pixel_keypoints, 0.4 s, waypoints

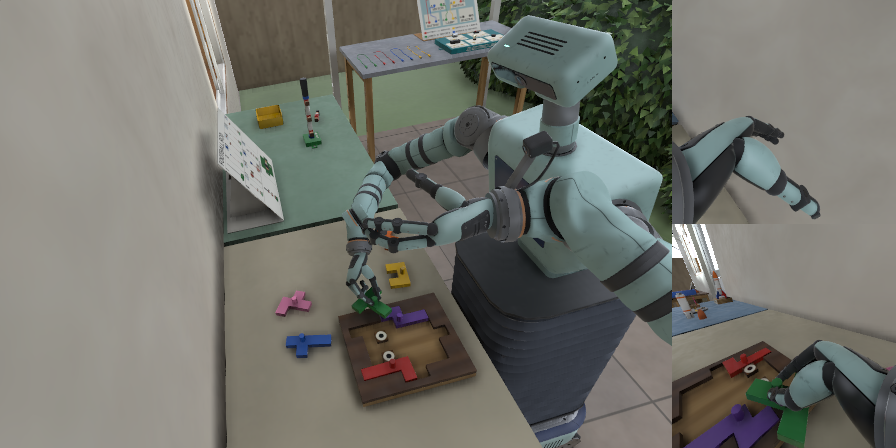R 91 180 964, 57 82 -3, -74 50 -45, 3, tips 13 28 105, 13 50 106, 5 37 53. L 70 -29 492, -80 -39 46, 59 -67 45, 81, tips 13 10 103, 18 -89 104, 3 -89 105. Base. Camera 848, -10 -76 -64

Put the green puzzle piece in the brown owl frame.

R522594414563636444561644443t501509497i501491497m500500501 L650522499576425500533504500 B500500500
